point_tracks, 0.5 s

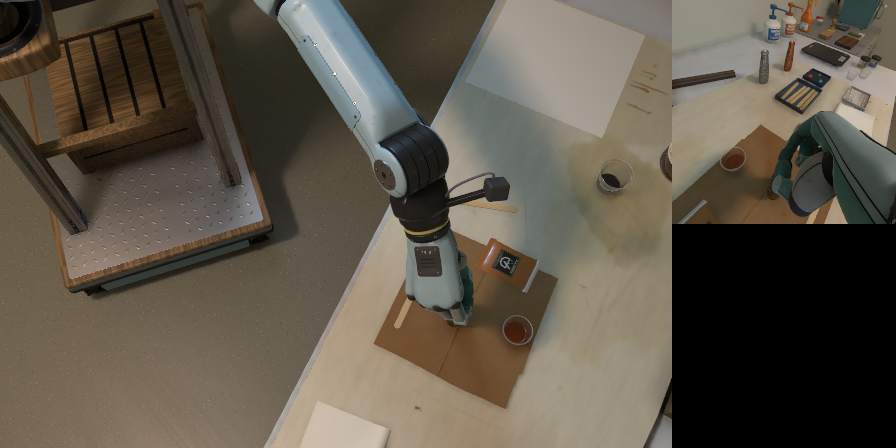R 184 106 1017, 47 38 80, -15 92 -36, 0, tips 18 40 106, 20 51 108, 6 43 71, -10 40 63, -21 39 57. Camera 1098, -2 -36 -93
0: (436.0, 269.9, 0.921)
1: (467.1, 291.6, 1.020)
2: (465.8, 305.3, 1.013)
3: (0.018, 0.040, 0.106)
4: (0.020, 0.051, 0.108)
5: (0.006, 0.043, 0.071)
6: (-0.010, 0.040, 0.063)
7: (-0.021, 0.039, 0.057)

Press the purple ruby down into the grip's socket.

0: (436.3, 269.9, 0.920)
1: (467.3, 291.5, 1.020)
2: (466.0, 305.3, 1.013)
3: (0.018, 0.046, 0.103)
4: (0.020, 0.045, 0.104)
5: (0.006, 0.043, 0.067)
6: (-0.010, 0.041, 0.058)
7: (-0.021, 0.041, 0.054)
